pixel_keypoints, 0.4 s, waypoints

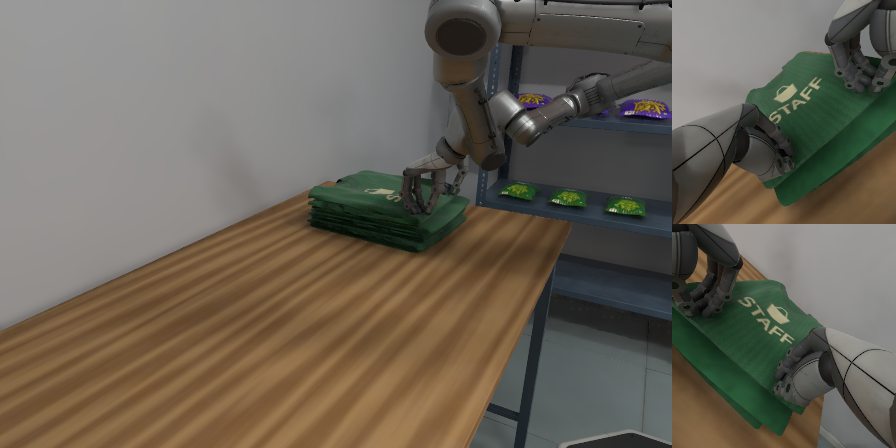R 287 -89 1314, 0 93 36, -93 -14 34, 2, tips 17 41 134, 25 60 135, 7 60 135, -11 60 131. L 201 -36 1177, 0 93 36, 77 23 -60, 2, tips 17 -42 134, 25 -60 136, 6 -60 135, -11 -61 131. Base. Camera 475, 0 -93 -36

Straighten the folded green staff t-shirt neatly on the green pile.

R617377498619448497607446499t500500500i500500499m500500500r500500500 L591399498593478496583474500t500500500i499500500m500500500r500500500 B500500500
